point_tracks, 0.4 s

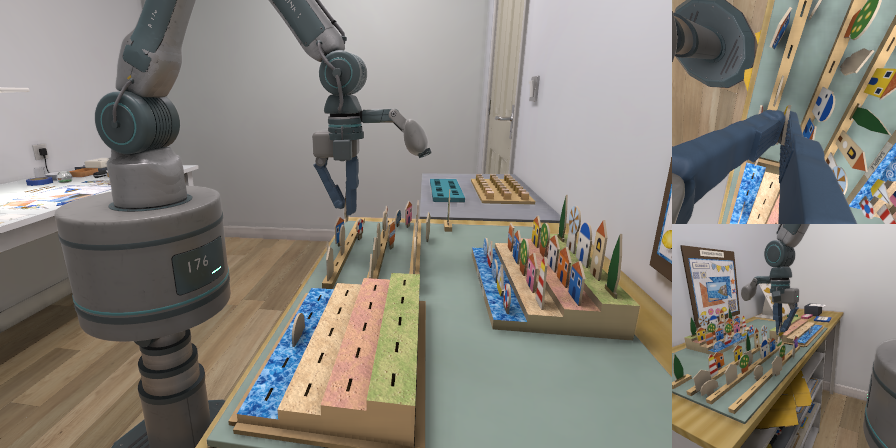R 22 -32 823, 3 95 30, 98 2 -18, 2. Base. Camera 335, -3 -96 -29
0: (344.7, 145.0, 0.787)
1: (340.8, 206.4, 0.825)
2: (351.8, 206.6, 0.821)
base: (0.000, 0.000, 0.000)

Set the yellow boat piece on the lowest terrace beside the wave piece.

0: (330.8, 152.2, 0.688)
1: (327.4, 221.9, 0.725)
2: (338.7, 222.2, 0.721)
